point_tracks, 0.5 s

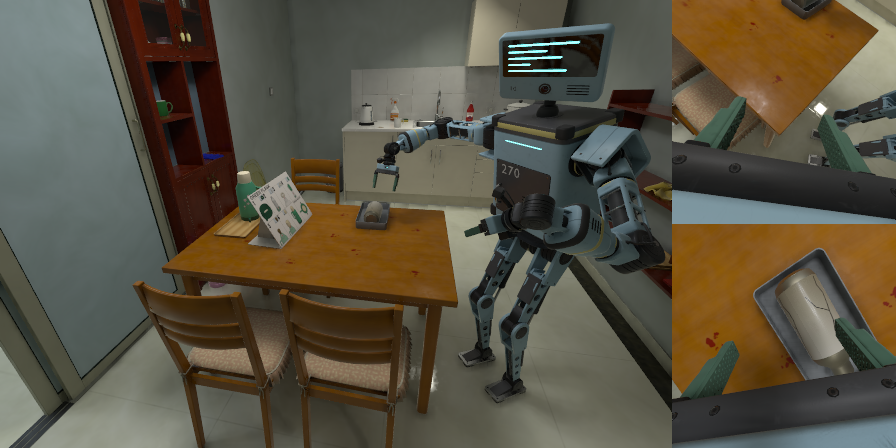R 260 -198 1777, -18 98 13, -85 -22 48, 106. L 443 20 1006, -27 24 93, 94 -17 31, 80. Base. Camera 1564, -3 -90 -44
0: (387.5, 164.4, 1.762)
1: (394.0, 188.5, 1.747)
2: (372.6, 184.6, 1.808)
10: (509.3, 219.9, 0.894)
11: (492.4, 226.7, 1.022)
12: (466.2, 232.4, 0.991)
base: (0.000, 0.000, 0.000)

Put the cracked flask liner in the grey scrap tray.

0: (388.8, 162.7, 1.754)
1: (395.0, 186.9, 1.736)
2: (373.8, 183.1, 1.801)
10: (509.1, 219.8, 0.894)
11: (492.2, 226.8, 1.022)
12: (466.1, 232.4, 0.991)
